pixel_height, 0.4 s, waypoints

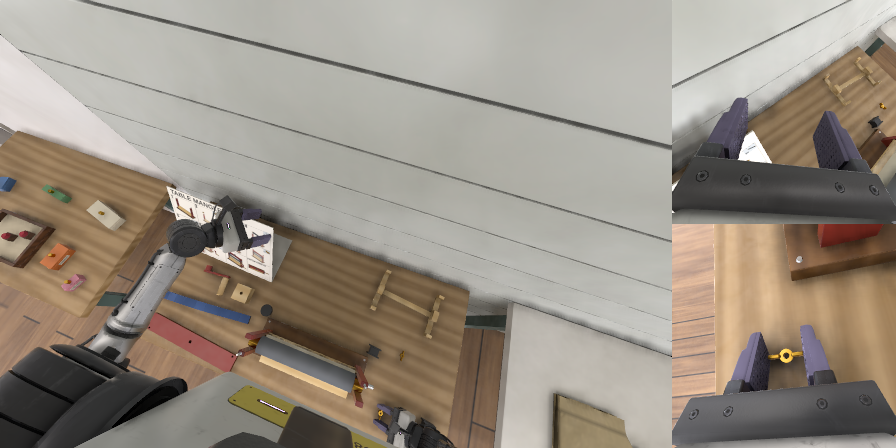R 149 977 -303, -72 64 26, 34 0 94, 35. L -206 611 230, 78 52 35, 42 0 -91, 70. Base. Camera 1003, 0 93 36, 100 0 0

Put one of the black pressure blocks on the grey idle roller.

R380414025500500500515 L259226392 B500500500
